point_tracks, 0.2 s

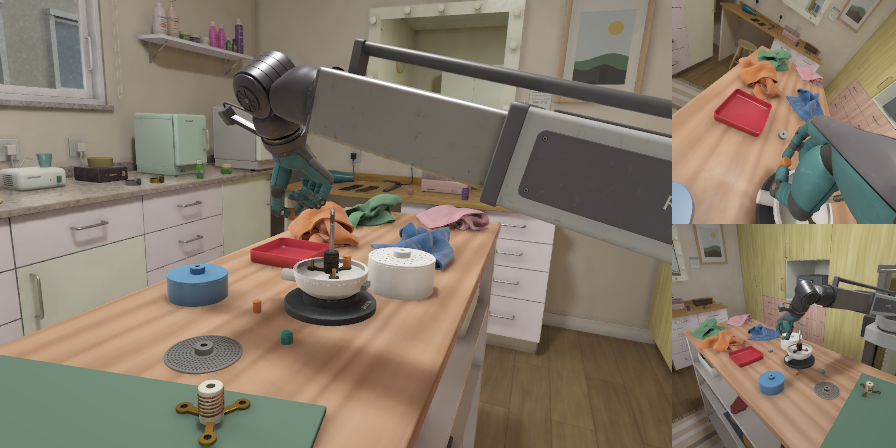R -73 -7 747, -18 95 25, 59 -10 80, 0, tips 18 36 104, 19 59 105, 7 33 73, -8 29 66, -17 31 58. Base. Camera 284, 3 -98 -22
0: (302.4, 145.5, 0.717)
1: (286.0, 219.0, 0.739)
2: (294.3, 217.9, 0.755)
3: (0.018, 0.036, 0.104)
4: (0.019, 0.059, 0.105)
5: (0.007, 0.033, 0.073)
6: (-0.008, 0.029, 0.066)
7: (-0.017, 0.031, 0.058)
base: (0.000, 0.000, 0.000)

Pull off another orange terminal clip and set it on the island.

0: (292.4, 172.7, 0.751)
1: (276.0, 242.3, 0.771)
2: (283.7, 240.8, 0.788)
3: (0.018, 0.038, 0.101)
4: (0.020, 0.055, 0.103)
5: (0.007, 0.033, 0.075)
6: (-0.009, 0.030, 0.067)
7: (-0.016, 0.031, 0.061)
